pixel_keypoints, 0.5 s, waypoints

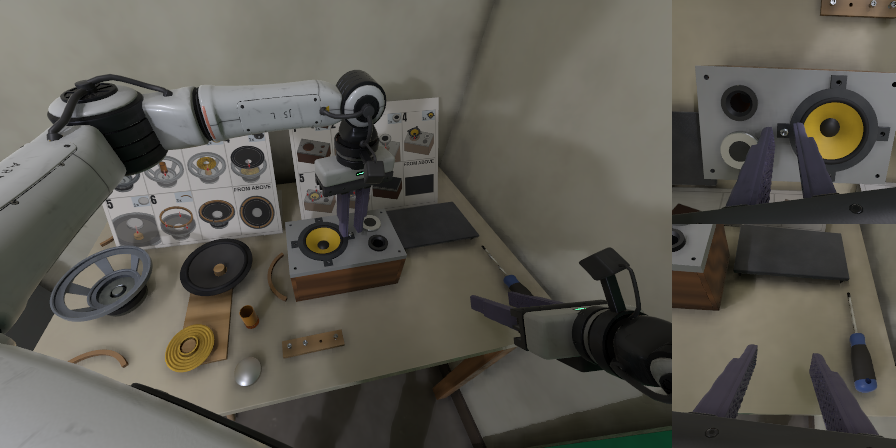R 283 137 457, -7 8 99, 99 -7 7, 60. L 31 7 546, 0 70 72, -93 27 -26, 22. Base. Head 18 46. Camera 537, 0 -70 -72

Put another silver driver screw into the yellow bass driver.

R721644501 L509474305500561318515535357 B500500500 E500500
